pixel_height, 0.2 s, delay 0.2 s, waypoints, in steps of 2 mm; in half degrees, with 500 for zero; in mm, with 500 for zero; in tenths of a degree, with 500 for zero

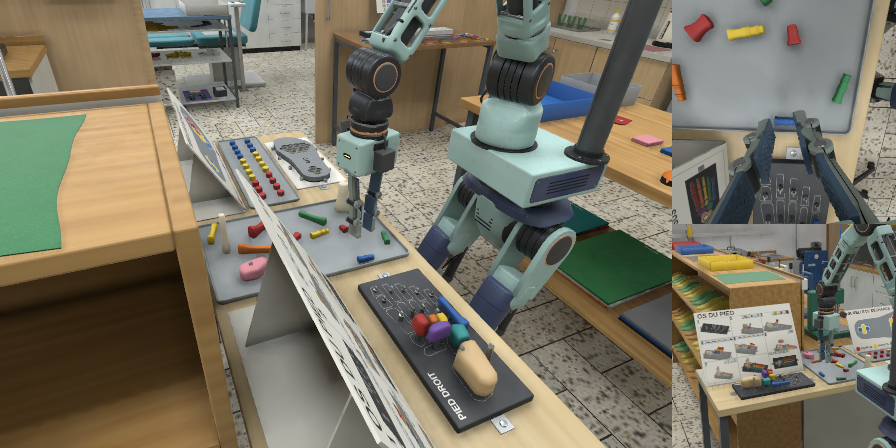R 63 445 680, 0 100 0, 76 0 65, 25. Base. Camera 1389, 1 55 83, 100 -3 0

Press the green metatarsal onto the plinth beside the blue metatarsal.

R343211471501487500500 B500500500
